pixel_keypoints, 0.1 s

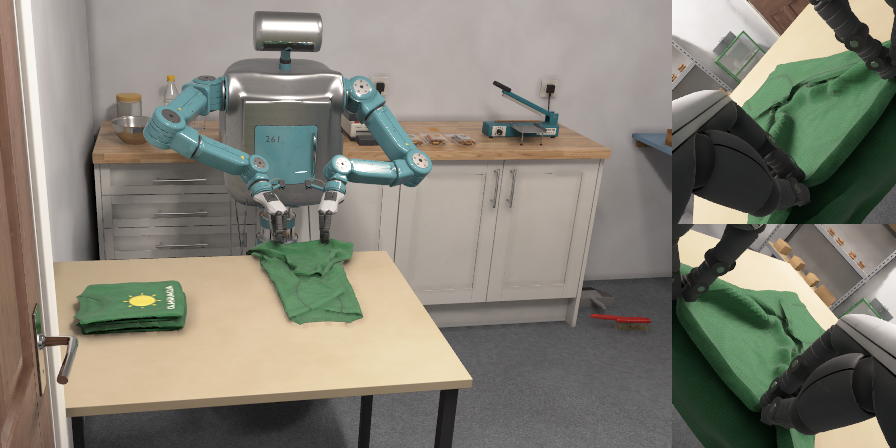R -160 43 2183, 7 99 13, 48 8 -88, 0, tips 14 41 125, 21 47 124, 4 51 126. L -33 42 2206, -6 99 11, 8 -10 99, 0, tips 15 -37 125, 19 -50 125, 6 -47 125. Base. Camera 856, 5 -94 -35

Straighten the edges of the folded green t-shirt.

R438458505440521503443521503t504524490i498486494m501492496 L490457505487520504486520504t503474489i500515494m499508495 B500500500
